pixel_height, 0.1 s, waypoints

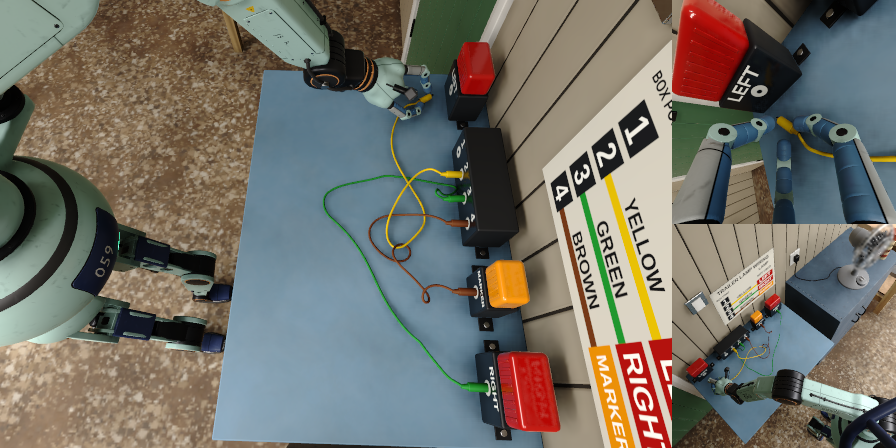R 178 601 551, 78 58 23, -55 82 -17, 25, tips 0 -20 147, 18 10 146, -18 10 146. Base. Camera 628, 0 92 39, 100 0 0

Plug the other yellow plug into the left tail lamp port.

R418096022500494501499t500500499i500500500m501500500 B500500500
